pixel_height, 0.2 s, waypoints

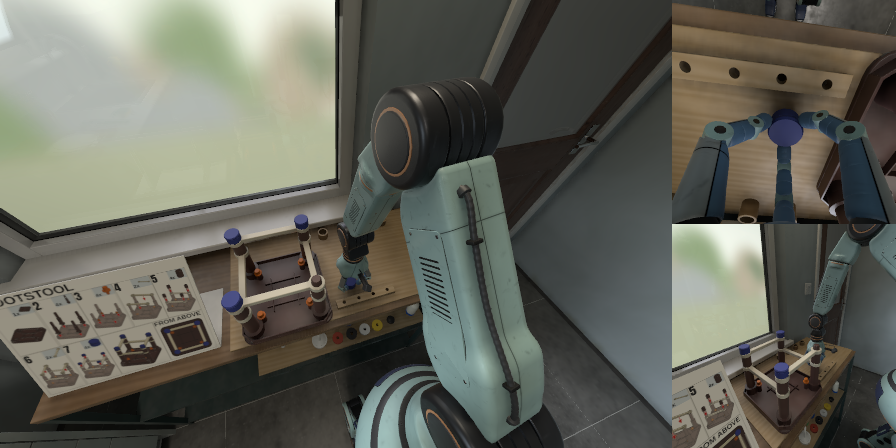R 50 695 362, 1 100 0, -99 1 11, 37, tips 0 -24 147, 24 14 146, -24 14 146. Base. Camera 743, 0 75 66, 100 0 0

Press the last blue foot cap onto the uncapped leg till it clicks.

R350276083500498500482t500533480i461477471m539478471 B500500500
